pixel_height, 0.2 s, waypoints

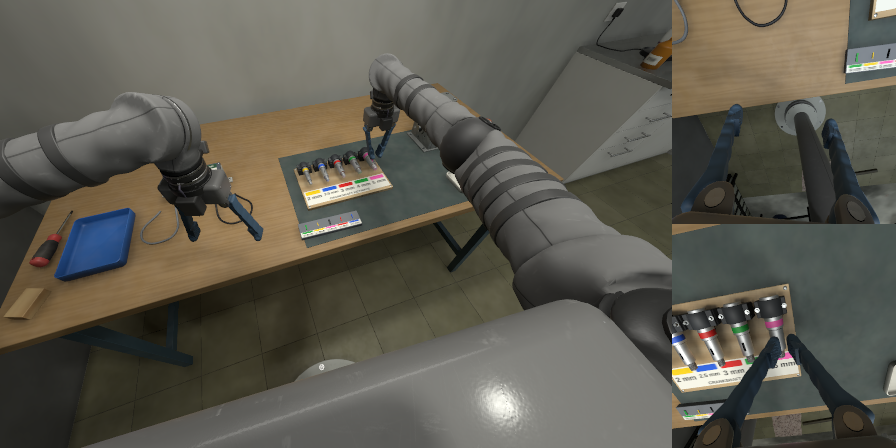R 136 524 691, 1 100 2, 94 -1 33, 10. L -239 435 297, 0 100 0, 100 0 1, 124. Camera 596, 0 80 60, 100 0 0

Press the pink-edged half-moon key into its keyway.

R375153070498500500500 L225232161
